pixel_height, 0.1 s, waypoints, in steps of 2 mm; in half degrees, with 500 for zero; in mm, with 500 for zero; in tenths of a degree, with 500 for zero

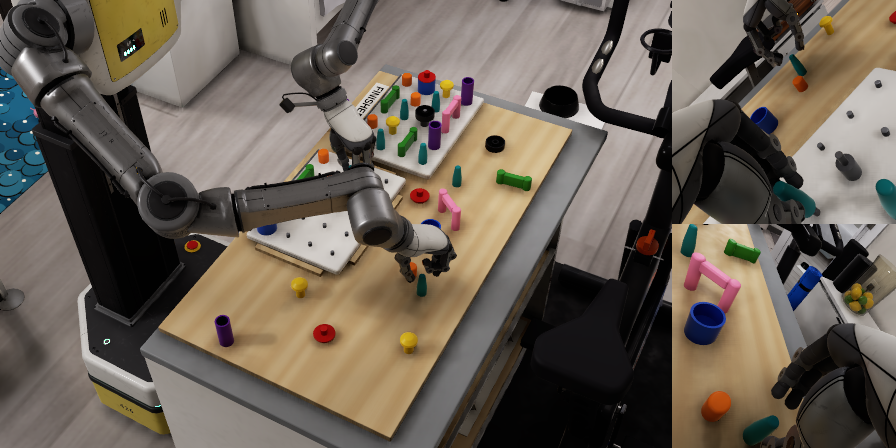R 106 1290 1097, 0 100 0, 93 0 38, 34, tips 14 25 134, 25 76 135, 7 75 135, -11 43 71. L -24 1276 1361, 2 100 -2, -69 3 72, 9, tips 16 -34 134, 26 -59 136, 6 -59 136, -11 -47 60. Base. Camera 2190, -3 72 69, 100 5 0

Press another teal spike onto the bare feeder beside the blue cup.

R422276440500501499493t500503500i500496500m500495500r500500499 L351174452497500498491t499486496i498508497m501505498r500500500 B500499500
